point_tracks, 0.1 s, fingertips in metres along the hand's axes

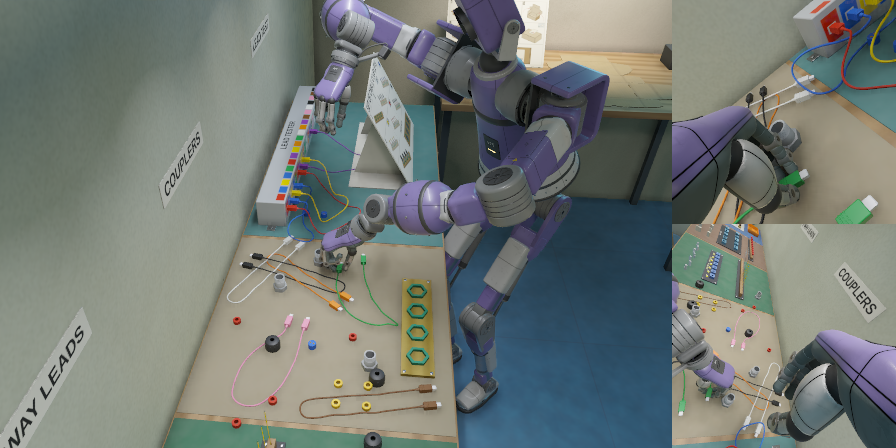R -3 -232 1354, 0 80 60, -57 49 -66, 23, tips 14 28 125, 24 66 125, 6 66 126, -10 41 66. L 6 103 1435, 0 80 60, 98 11 -14, 10, tips 15 -32 125, 24 -57 126, 6 -57 126, -10 -40 66. Base. Camera 966, -1 -80 -60
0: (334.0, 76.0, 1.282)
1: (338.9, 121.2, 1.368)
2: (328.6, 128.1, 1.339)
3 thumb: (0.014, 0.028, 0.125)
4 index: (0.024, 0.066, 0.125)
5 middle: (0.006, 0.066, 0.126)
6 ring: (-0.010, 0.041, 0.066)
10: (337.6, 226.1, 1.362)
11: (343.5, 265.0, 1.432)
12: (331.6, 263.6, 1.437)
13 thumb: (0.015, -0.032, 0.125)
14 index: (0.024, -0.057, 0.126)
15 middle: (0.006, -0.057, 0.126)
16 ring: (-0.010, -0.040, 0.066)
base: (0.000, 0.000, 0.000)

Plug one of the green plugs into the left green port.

0: (334.0, 76.0, 1.282)
1: (338.9, 121.3, 1.368)
2: (328.6, 128.1, 1.340)
3 thumb: (0.015, 0.029, 0.124)
4 index: (0.024, 0.065, 0.126)
10: (337.7, 226.2, 1.362)
11: (341.5, 264.8, 1.433)
12: (333.6, 263.9, 1.436)
13 thumb: (0.017, -0.050, 0.120)
14 index: (0.023, -0.053, 0.124)
15 middle: (0.006, -0.053, 0.123)
16 ring: (-0.010, -0.040, 0.063)
